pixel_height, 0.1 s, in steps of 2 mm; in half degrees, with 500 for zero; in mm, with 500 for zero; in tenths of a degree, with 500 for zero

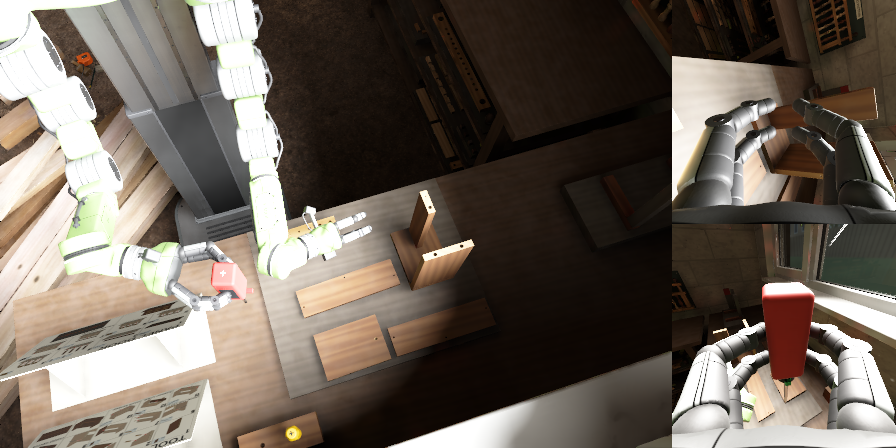R -214 910 266, 97 17 -17, -17 0 -99, 35, tips 19 -23 145, 18 28 146, -18 28 146, -18 -23 145. L 38 1234 510, 79 35 50, 48 -86 -18, 18, tips 19 17 146, 18 -17 146, -18 -17 146, -18 17 145. Base. Camera 2208, -2 92 38, 100 2 0

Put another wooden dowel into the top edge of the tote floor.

R226281649500500500485t499538479i499446466m499446466r499549468 L350222486466478492503t500502501i500498501m500498501r500502501 B500500500
